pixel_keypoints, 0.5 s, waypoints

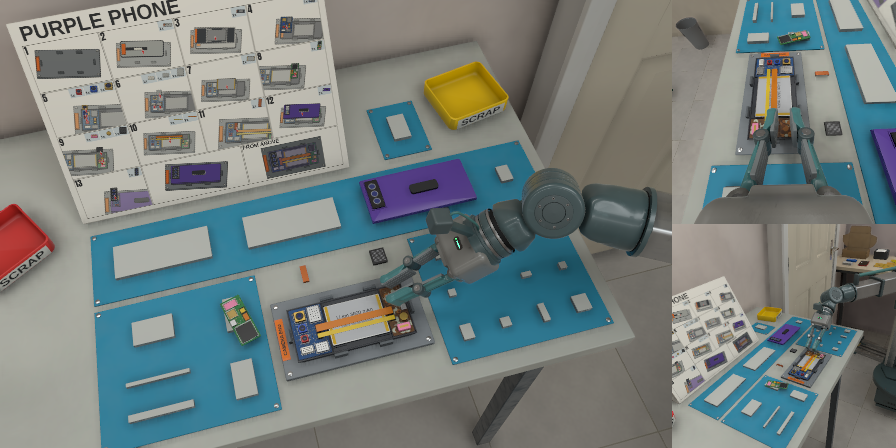R 81 85 849, -77 49 40, -24 -82 52, 15. Base. Camera 813, -4 -53 -85

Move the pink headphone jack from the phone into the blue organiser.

R647576474571653476564622474 B500500500
